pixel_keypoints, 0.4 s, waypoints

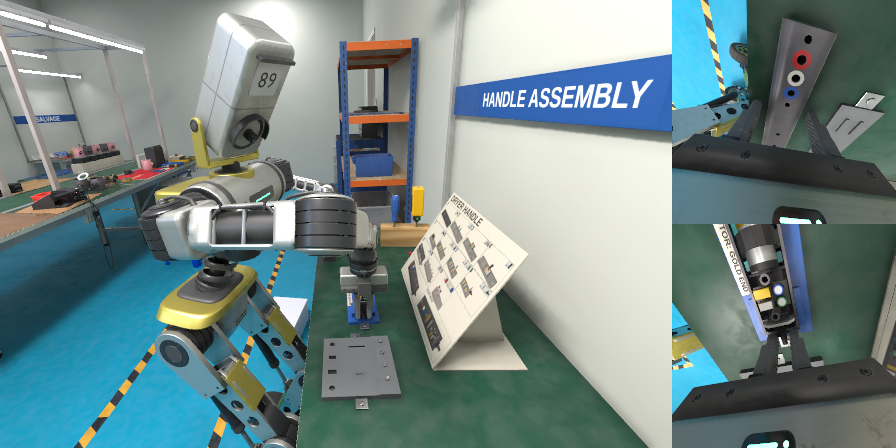R 69 224 795, 4 94 35, 100 -3 -1, 17. L -21 83 1217, 4 99 12, 100 -3 -3, 62. Base. Camera 524, -4 -94 -35

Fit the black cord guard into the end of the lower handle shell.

R526568500516631500537630500 L493486501504531501483532501 B500500500
